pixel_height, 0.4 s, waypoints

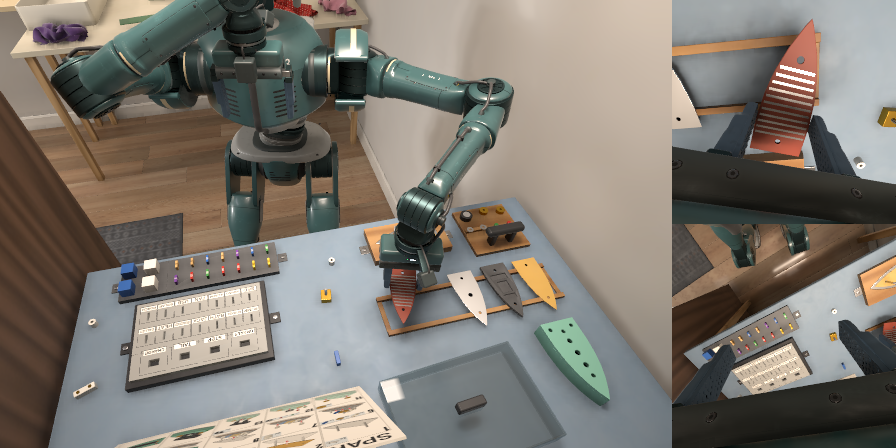R -146 404 650, 0 100 0, 100 0 -3, 110. L 135 670 443, -1 100 -1, -100 -1 9, 55. Base. Camera 743, 0 74 67, 100 0 0

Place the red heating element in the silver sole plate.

R257109339 L411250100500551500493 B500500500
